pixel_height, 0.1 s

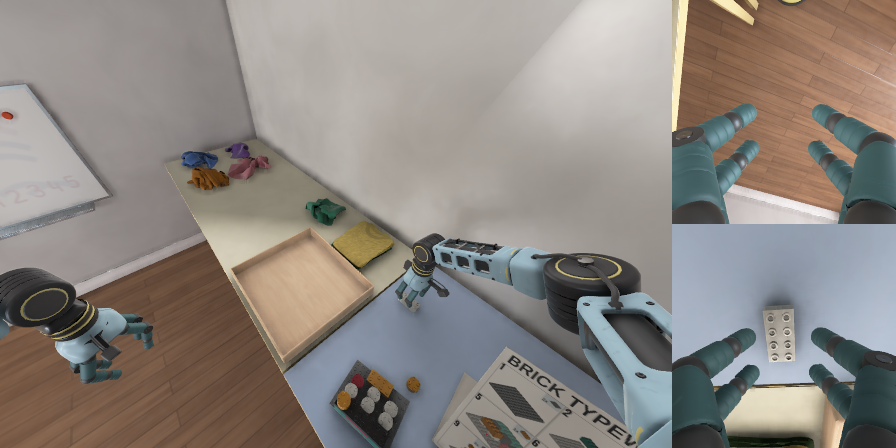R 245 679 410, 0 100 0, -79 -1 -61, 45, tips 18 -31 131, 19 30 131, -19 31 131, -19 -31 131. L -428 517 178, 0 100 1, -49 1 -87, 45, tips 18 31 131, 19 -30 131, -19 -31 131, -19 30 131. Base. Camera 739, 0 67 74, 100 0 0

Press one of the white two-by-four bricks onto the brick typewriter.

R411296044500495500499t500499500i500500500m500500500r500500500 L126352221500500500499t500500500i500500500m500500500r500500500 B500500500
